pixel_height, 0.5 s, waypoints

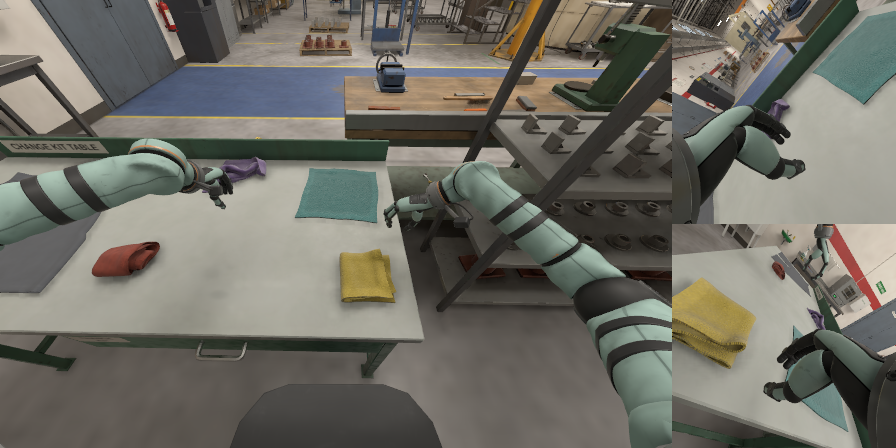R 168 457 390, -12 99 2, -96 -12 26, 32, tips 13 17 104, 18 61 105, 4 62 105. L -282 387 424, 0 100 8, -1 8 -100, 36, tips 13 -15 105, 17 -64 106, 3 -63 105. Base. Head 0 42. Camera 752, 0 76 65, 100 0 0

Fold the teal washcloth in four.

R389211304497556496502t500499500i500502500m500501500 L262193342497503500501t500501500i500500500m500499500 B500500500 E499500
